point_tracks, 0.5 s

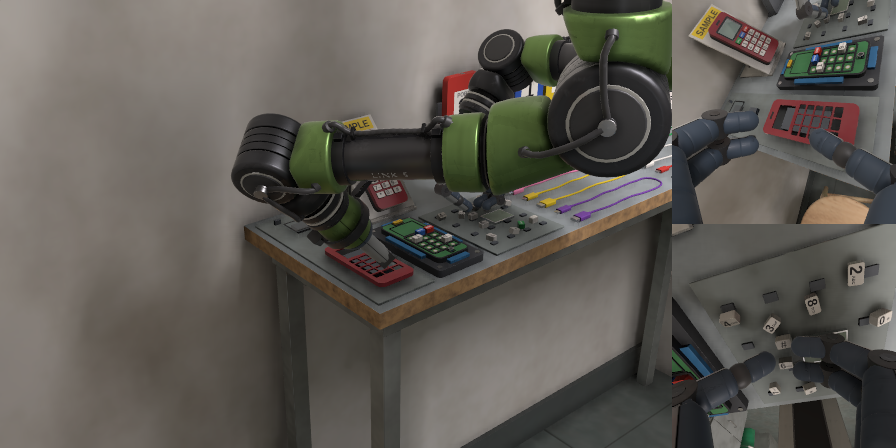R 218 -20 1245, 8 96 27, 89 -19 41, 12, tips 0 -15 129, 12 14 131, -12 14 131. L 26 3 1052, 20 11 97, 69 68 -22, 40, tips 0 29 130, 12 -28 131, -12 -28 131. Base. Camera 534, -3 -90 -42
0: (471.5, 134.1, 1.212)
1: (465.6, 212.0, 1.238)
2: (482.7, 208.2, 1.251)
3: (0.000, -0.015, 0.129)
4: (0.012, 0.014, 0.131)
5: (-0.012, 0.014, 0.131)
10: (336.2, 214.8, 0.935)
11: (370.7, 241.2, 1.045)
12: (338.8, 209.9, 1.058)
13: (0.000, 0.029, 0.130)
14: (0.012, -0.028, 0.131)
15: (-0.012, -0.028, 0.131)
base: (0.000, 0.000, 0.000)

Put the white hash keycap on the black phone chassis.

0: (471.1, 139.9, 1.216)
1: (465.4, 217.4, 1.242)
2: (482.5, 213.4, 1.256)
3: (0.000, -0.016, 0.130)
10: (336.0, 214.9, 0.935)
11: (370.5, 241.3, 1.045)
12: (338.6, 210.1, 1.059)
13: (0.000, 0.030, 0.130)
